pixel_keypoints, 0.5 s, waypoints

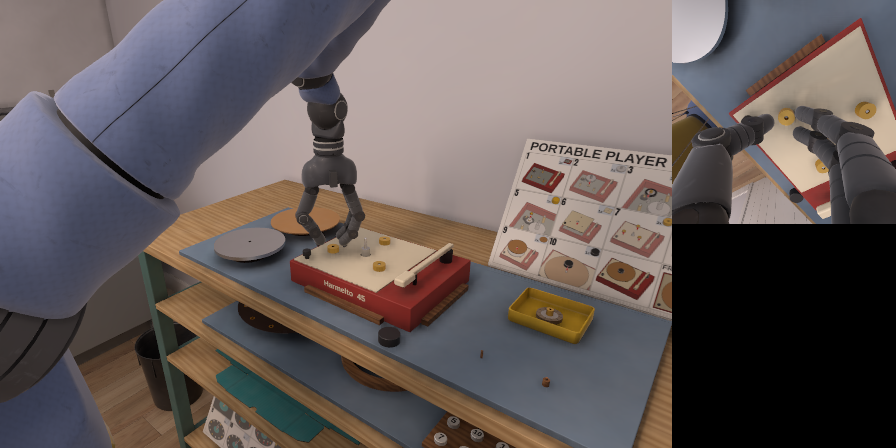R -10 24 980, 2 92 39, 98 -10 17, 25, tips 0 -24 176, 15 24 178, -15 24 178. Base. Camera 506, -3 -92 -39

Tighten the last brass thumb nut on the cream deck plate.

R494446506485528506506525505t500500500i500500500m500500500 B500500500
